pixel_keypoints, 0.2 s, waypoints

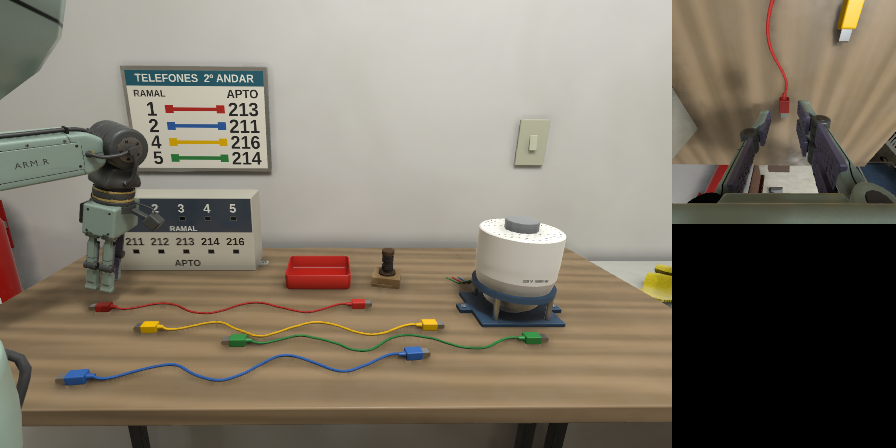R -422 96 666, -25 93 28, 3 29 -96, 34. Base. Camera 362, 1 -96 -29

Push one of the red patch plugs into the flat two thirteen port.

R277493505281573504264593505 B499499500
